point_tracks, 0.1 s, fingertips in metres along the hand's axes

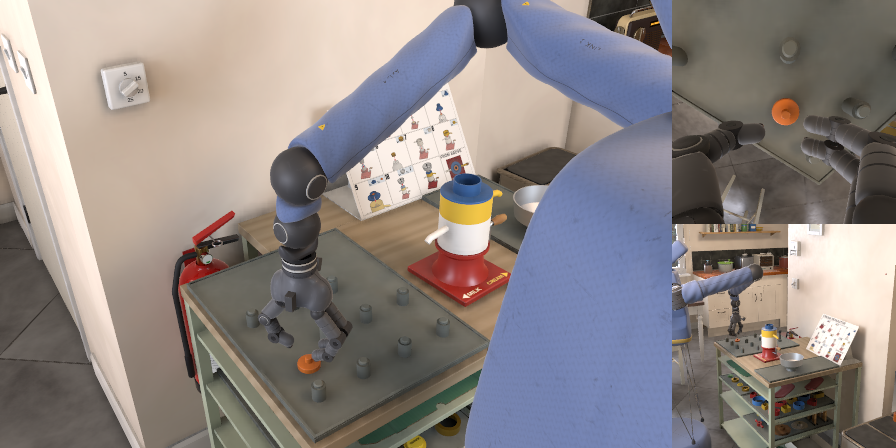R -56 229 1166, 2 86 51, 92 18 -34, 44, tips 0 -34 159, 15 32 160, -15 32 160. Base. Camera 849, -3 -86 -51
0: (301.1, 295.0, 1.105)
1: (288.7, 343.4, 1.176)
2: (320.1, 351.8, 1.155)
3 thumb: (0.000, -0.034, 0.159)
4 index: (0.015, 0.032, 0.160)
5 middle: (-0.015, 0.032, 0.160)
base: (0.000, 0.000, 0.000)

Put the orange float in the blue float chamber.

0: (301.3, 296.1, 1.106)
1: (289.6, 344.5, 1.177)
2: (319.7, 352.6, 1.157)
3 thumb: (0.000, -0.031, 0.159)
4 index: (0.015, 0.030, 0.160)
5 middle: (-0.015, 0.030, 0.160)
